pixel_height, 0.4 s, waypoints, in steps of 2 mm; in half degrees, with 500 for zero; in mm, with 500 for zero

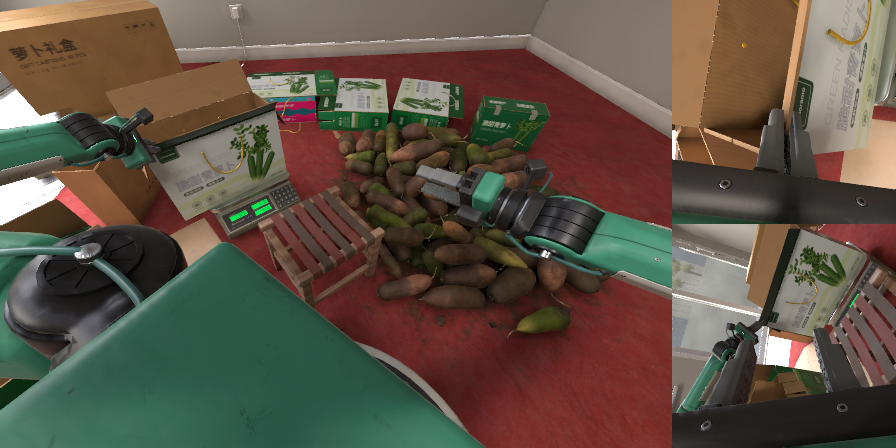R 169 331 379, -73 16 67, 43 87 25, 50. L -493 424 623, -6 63 78, 45 71 -54, 2. Camera 841, 0 77 64, 100 0 0

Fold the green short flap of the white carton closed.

R426180255499501501500 L151147207499499501498
